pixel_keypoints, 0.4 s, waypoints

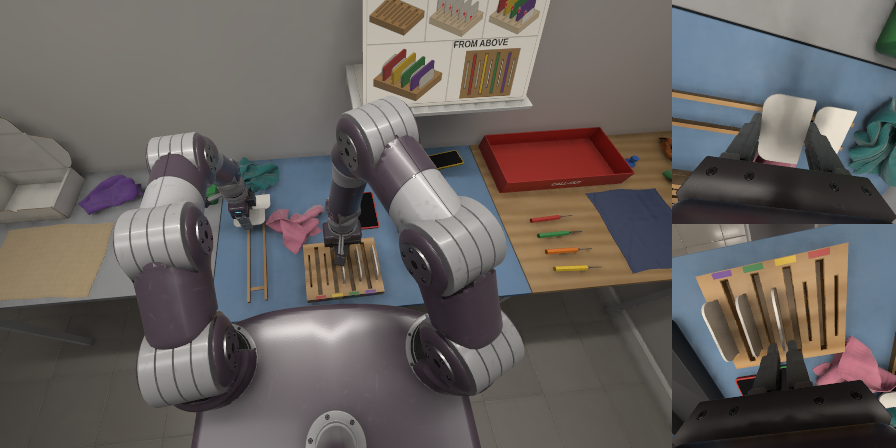R 15 71 844, -1 48 88, -99 10 -6, 13. L -284 -22 953, 0 49 87, -15 -86 48, 59. Base. Head -3 60. Camera 1668, 0 -50 -87

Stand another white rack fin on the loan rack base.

R497494445505526452489528452 L404470443414477451415508467 B500500500 E500499
